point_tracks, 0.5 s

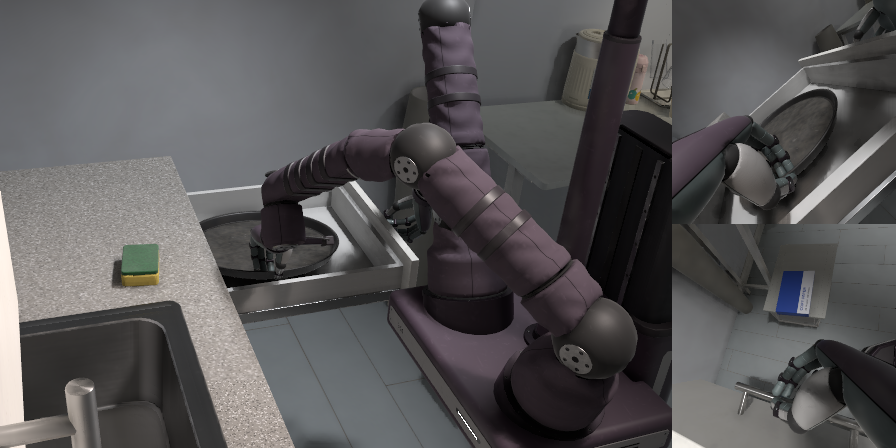R 118 -7 1949, -78 30 55, 61 52 59, 3, tips 16 36 139, 21 52 140, 4 55 140, -13 51 136, -28 54 121. L -122 99 1691, -10 75 66, 18 66 -73, 0, tips 15 -37 138, 19 -48 140, 4 -50 140, -12 -51 135, -28 -48 121. Camera 1000, 6 -87 -50
0: (427.2, 204.6, 1.884)
1: (381.9, 217.7, 1.943)
2: (387.4, 222.7, 1.956)
3: (0.016, 0.036, 0.139)
4: (0.021, 0.052, 0.140)
5: (0.004, 0.055, 0.140)
6: (-0.013, 0.051, 0.136)
7: (-0.028, 0.054, 0.121)
10: (279.6, 227.9, 1.612)
11: (276.7, 274.5, 1.683)
12: (275.5, 267.6, 1.698)
13: (0.015, -0.037, 0.138)
14: (0.019, -0.048, 0.140)
15: (0.004, -0.050, 0.140)
16: (-0.012, -0.051, 0.135)
17: (-0.028, -0.048, 0.121)

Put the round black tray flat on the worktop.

0: (426.9, 204.8, 1.883)
1: (382.0, 218.6, 1.943)
2: (386.9, 223.0, 1.954)
3: (0.016, 0.064, 0.127)
4: (0.019, 0.035, 0.132)
5: (0.004, 0.047, 0.136)
6: (-0.011, 0.044, 0.133)
7: (-0.026, 0.051, 0.120)
10: (313.6, 217.0, 1.596)
11: (306.4, 257.4, 1.682)
12: (304.2, 249.6, 1.694)
13: (0.019, -0.065, 0.126)
14: (0.019, -0.032, 0.132)
15: (0.005, -0.042, 0.135)
16: (-0.012, -0.048, 0.134)
